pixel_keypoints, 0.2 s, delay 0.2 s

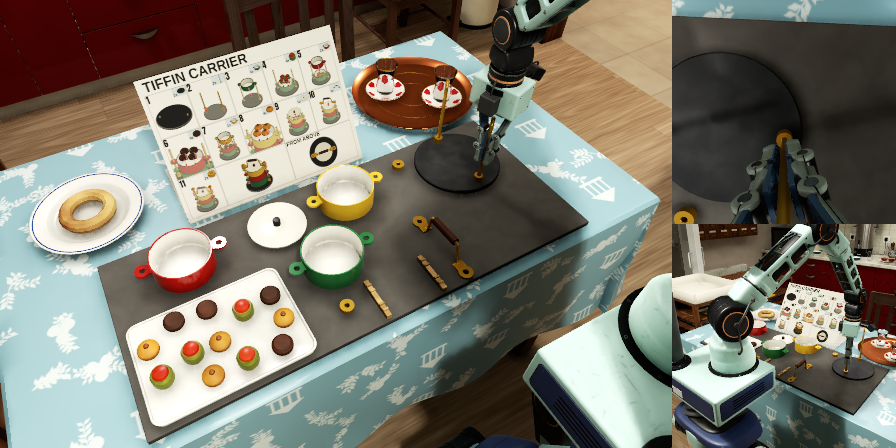R 308 -146 1071, 2 65 76, 72 52 -46, 7. Base. Camera 829, -2 -65 -76

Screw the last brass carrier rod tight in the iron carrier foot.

R658321499645388500646398499 B500500500
